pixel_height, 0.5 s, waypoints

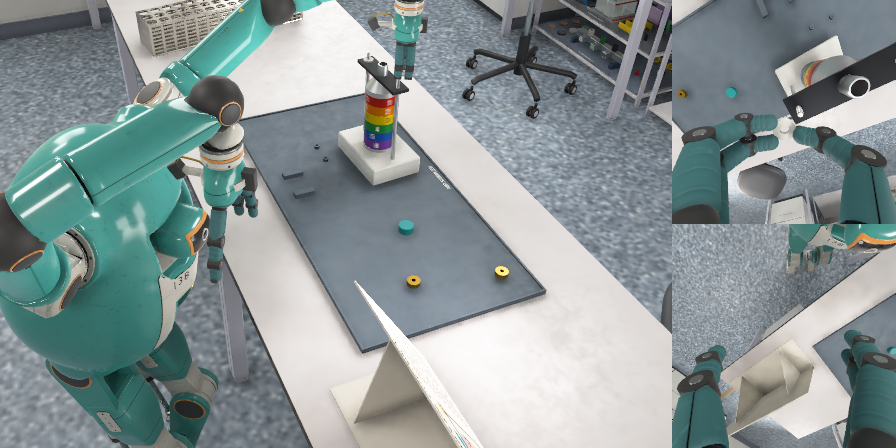R -148 741 828, 0 100 0, 21 0 98, 126, tips 0 -75 146, 12 74 147, -12 74 147. L 156 807 1448, -1 100 -2, 7 2 100, 14, tips 0 17 130, 12 -14 131, -12 -13 131. Base. Camera 1108, 1 65 76, 100 -1 0

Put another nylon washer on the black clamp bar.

R231237367500499500500 L405070297501500499486t500496498i500504498m500504498 B500500500
